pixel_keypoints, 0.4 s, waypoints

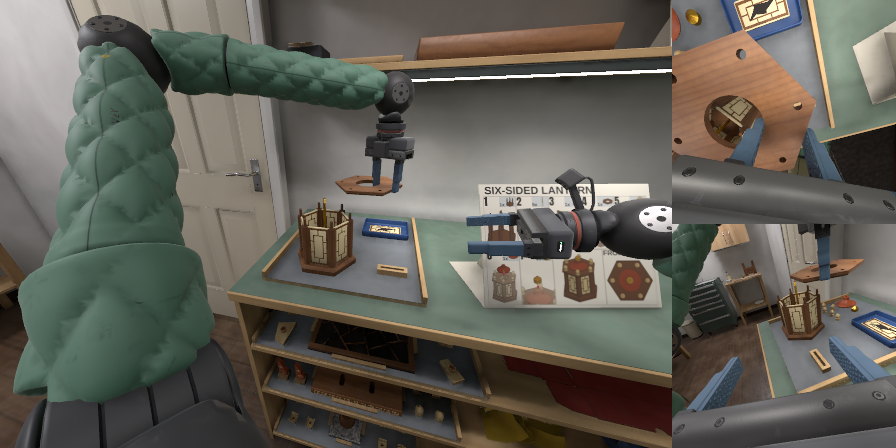R 266 17 430, -86 5 50, 45 -38 81, 110. L 131 -101 592, 1 90 44, 72 29 -63, 48. Base. Camera 420, -1 -90 -43

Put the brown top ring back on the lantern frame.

R721509499638536500635493500 L513366471521444477504437468 B500500500
